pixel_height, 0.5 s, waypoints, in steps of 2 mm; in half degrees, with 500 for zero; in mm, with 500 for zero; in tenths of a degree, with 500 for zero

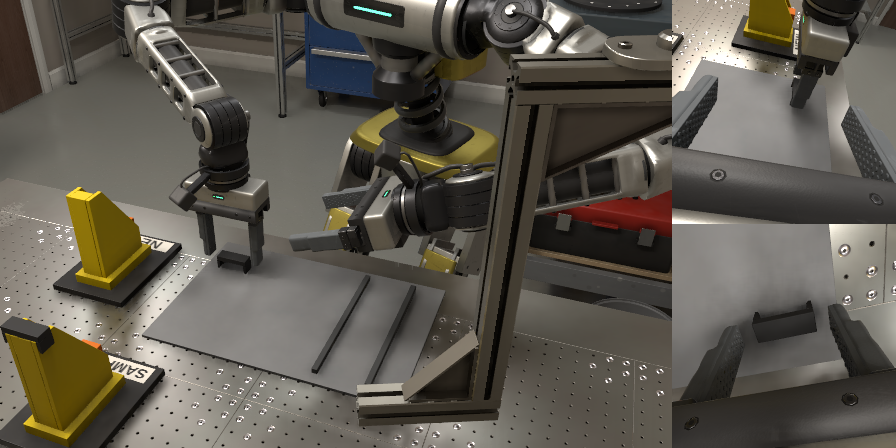R -155 586 849, 0 100 0, -93 0 36, 68. L -25 474 757, -88 34 34, 36 0 93, 100. Base. Camera 1422, 0 53 84, 100 0 0

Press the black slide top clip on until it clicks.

R233257412500501500501 L316219474500500500500
